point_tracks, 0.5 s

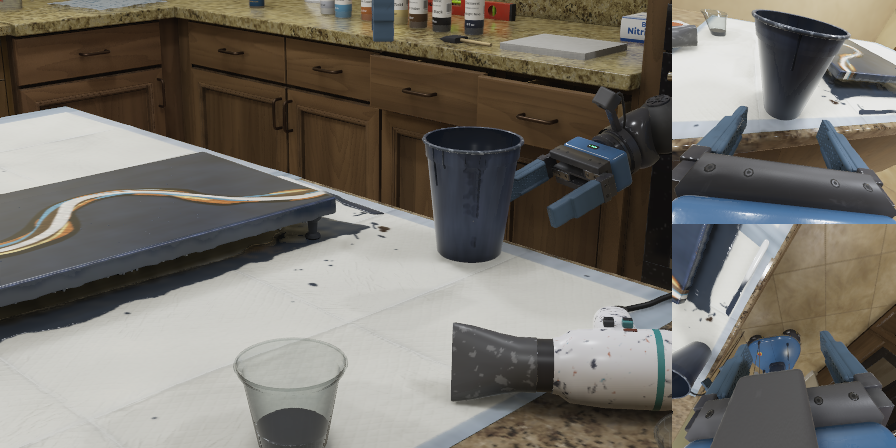R 68 -287 1492, 1 94 33, 2 -33 94, 94. L 247 -28 1285, -83 46 -30, -46 -29 84, 94. Camera 450, -1 -94 -33
0: (381.9, -58.4, 1.452)
1: (382.6, 32.6, 1.438)
2: (380.4, 21.1, 1.546)
10: (603.3, 158.7, 1.321)
11: (504.1, 189.3, 1.333)
12: (560.3, 213.5, 1.237)

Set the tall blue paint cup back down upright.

0: (381.5, -58.1, 1.452)
1: (382.1, 32.9, 1.438)
2: (380.0, 21.4, 1.546)
10: (604.2, 157.7, 1.321)
11: (505.1, 188.3, 1.333)
12: (561.4, 212.4, 1.237)
